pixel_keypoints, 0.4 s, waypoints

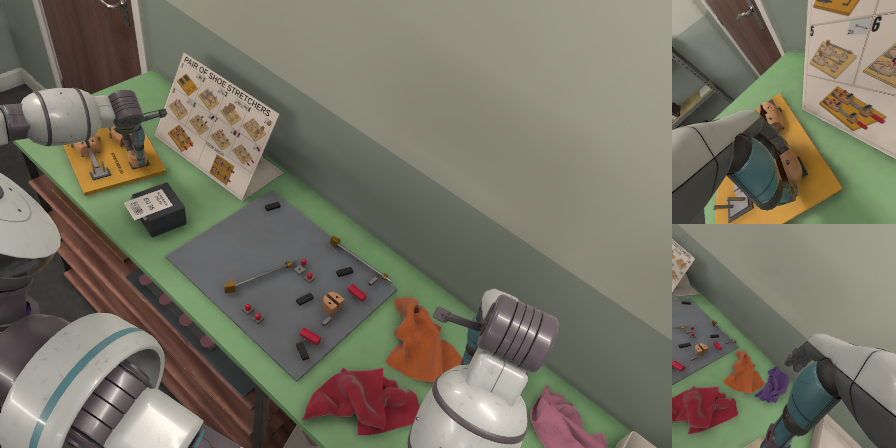R 247 211 997, -13 66 74, 46 -62 64, 119, tips 21 -14 152, 30 130 154, 6 130 155. L -623 -216 1780, -3 77 64, 51 56 -65, 39, tips 22 -27 153, 34 -87 155, 10 -87 154. Base. Camera 1303, 13 -66 -74

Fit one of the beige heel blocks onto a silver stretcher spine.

R661621500 L294347502305403504300392499t500494499i499504499m500504499 B500500500
